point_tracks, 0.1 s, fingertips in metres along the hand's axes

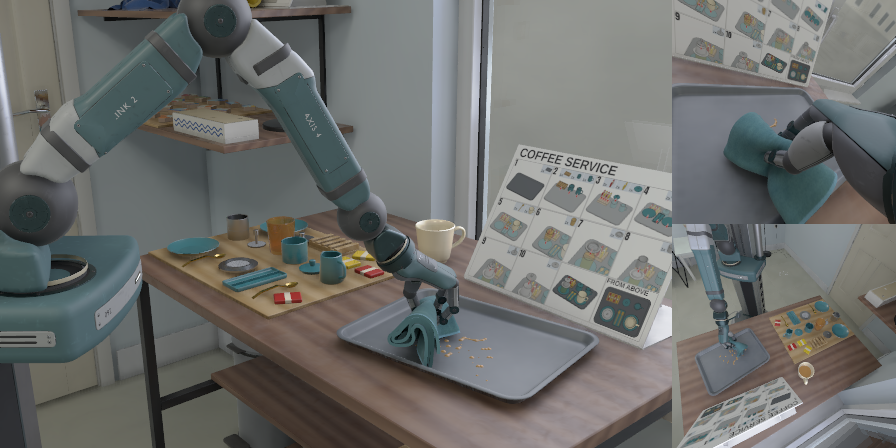R 158 154 1285, 2 85 53, 100 -1 -3, 8, tips 21 29 125, 22 52 126, 5 52 123. Base. Camera 586, -2 -96 -29
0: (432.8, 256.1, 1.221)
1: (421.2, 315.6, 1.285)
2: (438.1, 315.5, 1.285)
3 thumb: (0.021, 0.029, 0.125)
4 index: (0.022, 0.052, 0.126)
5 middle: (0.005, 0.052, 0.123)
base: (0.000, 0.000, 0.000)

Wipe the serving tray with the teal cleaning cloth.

0: (432.7, 268.8, 1.228)
1: (423.6, 327.3, 1.292)
2: (435.7, 327.2, 1.292)
3 thumb: (0.020, 0.065, 0.109)
4 index: (0.018, 0.025, 0.112)
5 middle: (0.005, 0.046, 0.120)
